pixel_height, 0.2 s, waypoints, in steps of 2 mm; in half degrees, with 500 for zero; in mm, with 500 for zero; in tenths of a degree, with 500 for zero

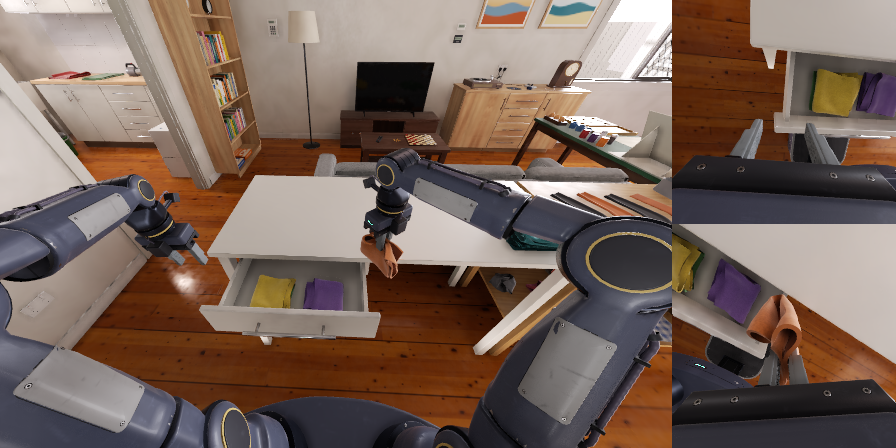R 125 436 412, 1 100 3, 83 -2 56, 10. L -384 465 381, 9 99 10, 99 -9 -5, 56. Base. Camera 1427, 0 66 75, 100 0 0

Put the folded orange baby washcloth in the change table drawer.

R374244495498515501496 L190259481
